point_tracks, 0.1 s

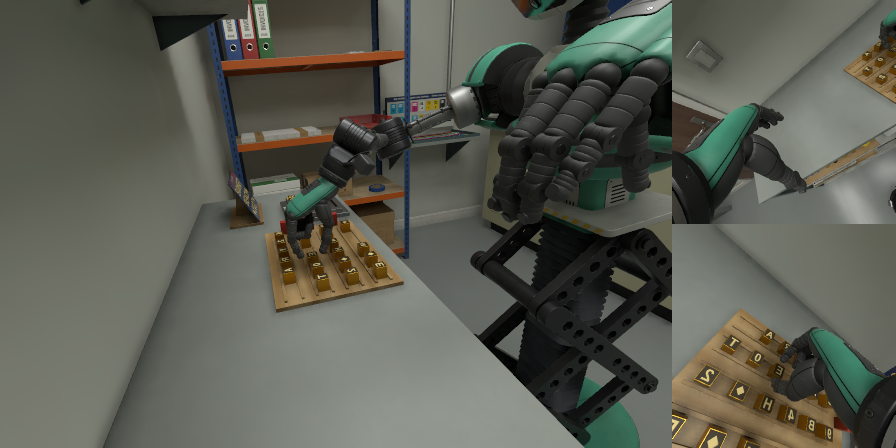R -47 49 623, 8 92 37, -96 17 -20, 16, tips 15 25 124, 15 69 126, 6 44 74, -10 40 66, -21 39 59. L 183 -28 251, 8 92 38, 98 -15 15, 96, tips 15 12 123, 21 -106 124, 4 -106 125, -12 -107 122, -28 -104 102. Camera 317, -8 -92 -37
0: (303.3, 188.4, 0.578)
1: (319.8, 246.9, 0.627)
2: (301.2, 250.3, 0.620)
3: (0.015, 0.025, 0.124)
4: (0.015, 0.069, 0.126)
5: (0.006, 0.044, 0.074)
6: (-0.010, 0.040, 0.066)
7: (-0.021, 0.039, 0.059)
10: (609.0, 3.9, 0.205)
11: (635.2, 177.1, 0.259)
12: (504.9, 197.1, 0.242)
13: (0.015, 0.012, 0.123)
14: (0.021, -0.106, 0.124)
15: (0.004, -0.106, 0.125)
16: (-0.012, -0.107, 0.122)
17: (-0.028, -0.104, 0.102)

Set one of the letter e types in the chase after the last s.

0: (303.8, 192.4, 0.581)
1: (320.1, 250.4, 0.630)
2: (301.7, 253.8, 0.622)
7: (-0.021, 0.039, 0.060)
10: (609.4, 3.7, 0.205)
11: (635.5, 177.0, 0.259)
12: (505.1, 197.0, 0.242)
